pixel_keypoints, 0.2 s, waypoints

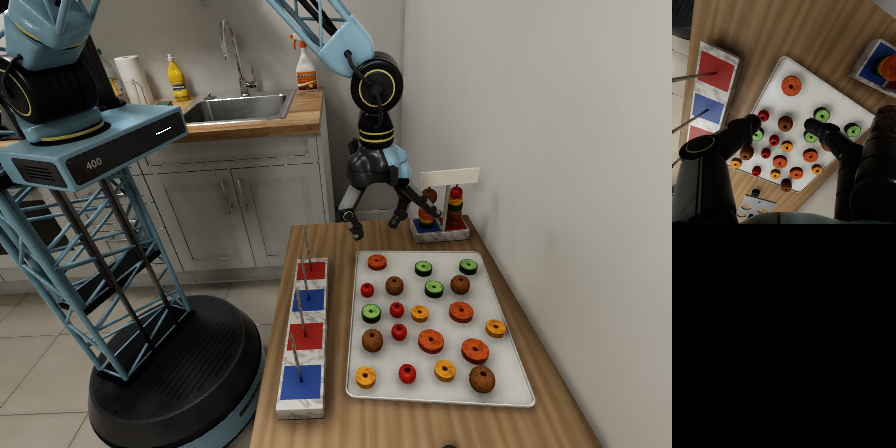R 84 2 712, 7 82 56, 92 -27 28, 58, tips 0 -43 175, 30 121 160, 0 38 177, -30 121 160. Camera 546, -7 -83 -56

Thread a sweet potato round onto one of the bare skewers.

R533448568521530557547512565t500501500i500504497m500499500r500504497
